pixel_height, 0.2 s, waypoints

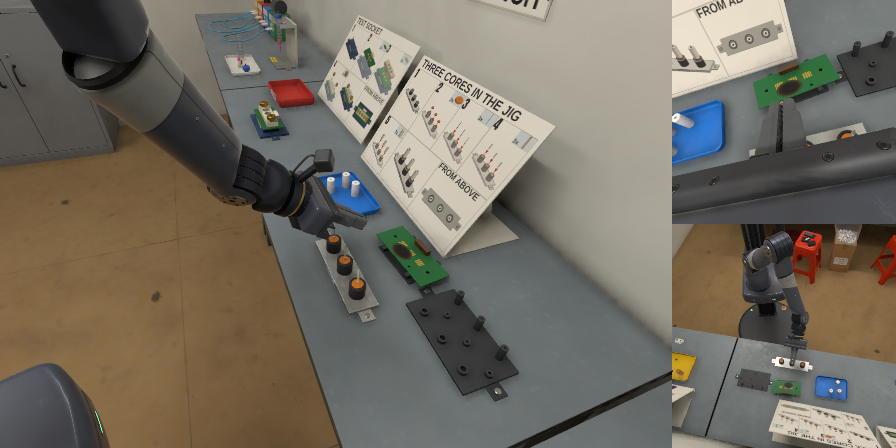R 50 396 482, 79 56 27, 33 -1 -94, 3. Base. Camera 516, 2 64 77, 100 -3 0

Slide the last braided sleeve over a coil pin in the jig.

R336210118501499500501 B500500500
